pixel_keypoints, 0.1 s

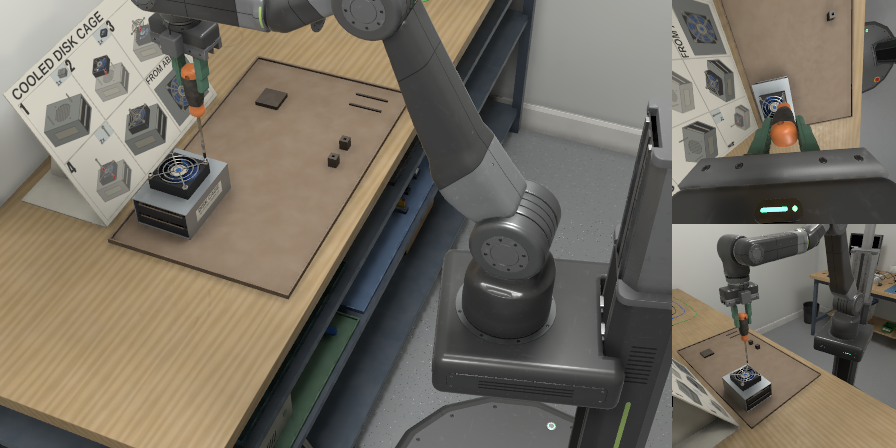R -241 -241 1729, 3 71 71, 85 35 -39, 33. Base. Camera 1317, -3 -71 -70

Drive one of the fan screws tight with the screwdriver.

R348195500351285494363285505 B500500500
